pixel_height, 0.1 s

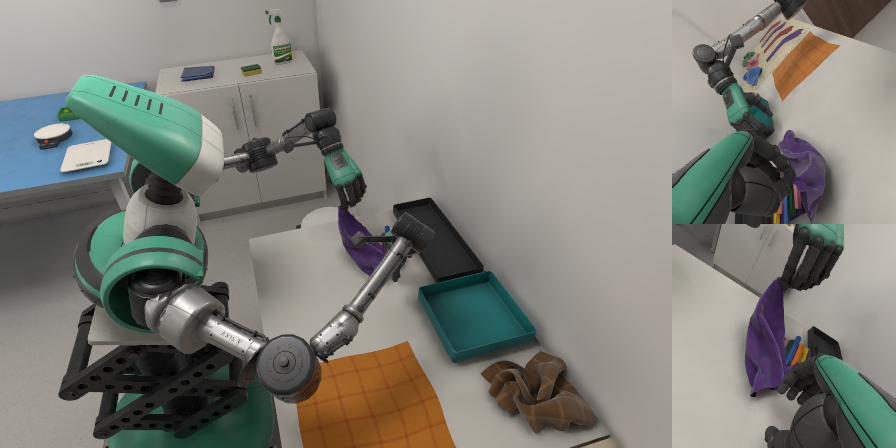R 97 720 723, 0 100 0, -3 0 100, 40, tips 15 19 124, 21 74 125, 4 74 125, -13 75 121, -27 77 109. L -10 661 910, 17 98 4, -33 2 94, 0, tips 16 -50 120, 23 -59 126, 4 -51 123, -12 -51 121, -28 -52 109. Base. Camera 802, -3 63 78, 100 5 0

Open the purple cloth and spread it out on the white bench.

R398265078500511499499t500500500i500501500m500500500r500500500l500501500 L345202141t502484492i497517493m500502499r500500500l500500500 B500500500
